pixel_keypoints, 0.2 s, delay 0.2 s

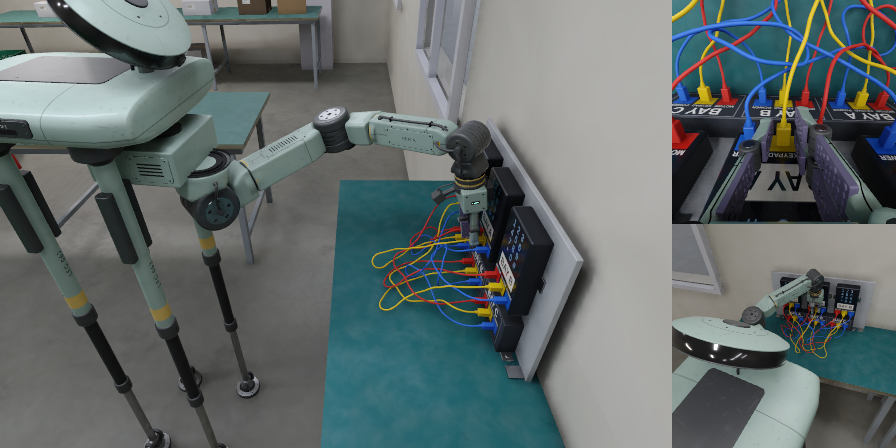R 326 24 1000, 22 79 58, 1 -59 80, 23. Base. Camera 777, -2 -80 -59

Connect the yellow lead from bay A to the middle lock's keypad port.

R631449497636520494630502500
